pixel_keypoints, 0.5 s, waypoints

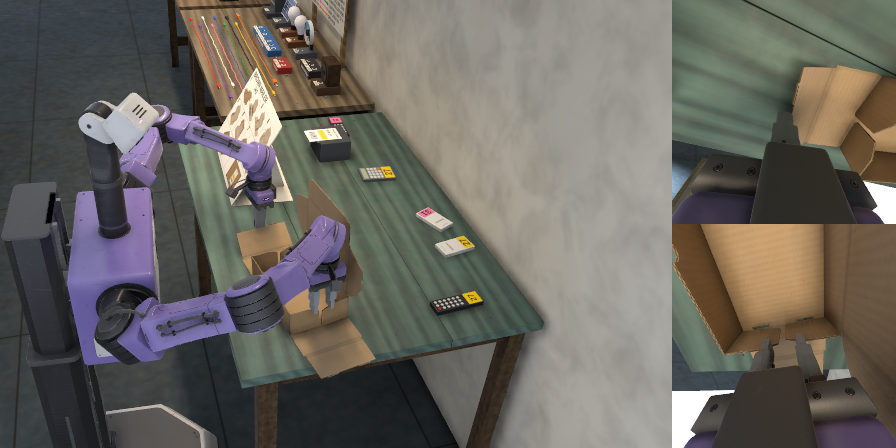R -34 195 1684, -6 81 59, 88 -24 41, 33. L -217 -3 1964, -5 83 56, 47 51 -72, 0. Base. Camera 1229, 7 -81 -59

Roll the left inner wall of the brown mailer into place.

R488568505474629503496619505 L416442505424496508421490508 B500500500
